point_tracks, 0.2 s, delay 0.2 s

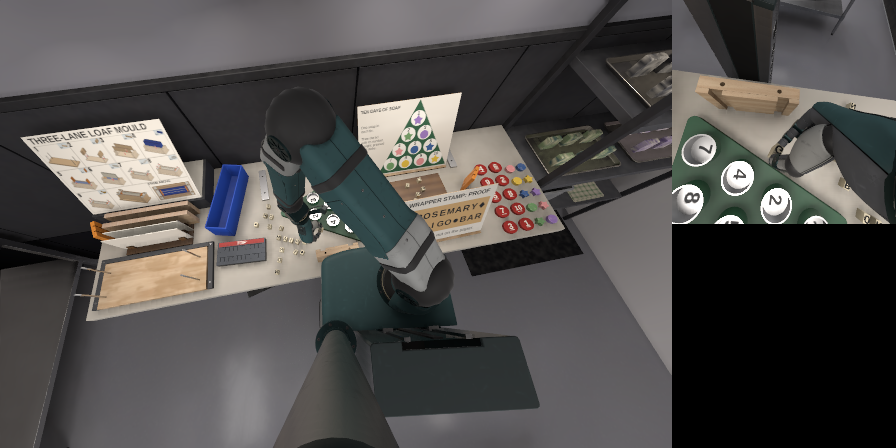R -64 23 858, 39 -10 91, -22 95 20, 5, tips 15 33 124, 15 62 125, 7 45 62. Base. Head -3 68. Camera 893, 0 -37 -93
0: (301.7, 233.4, 0.749)
1: (318.9, 225.9, 0.856)
2: (317.5, 232.1, 0.861)
3: (0.015, 0.033, 0.124)
4: (0.015, 0.062, 0.125)
5: (0.007, 0.045, 0.062)
base: (0.000, 0.000, 0.000)
head: (-0.046, 1.187)

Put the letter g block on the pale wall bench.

0: (283.3, 256.9, 0.727)
1: (300.7, 244.0, 0.836)
2: (299.6, 248.8, 0.842)
3: (0.016, 0.042, 0.122)
4: (0.016, 0.054, 0.122)
5: (0.006, 0.045, 0.062)
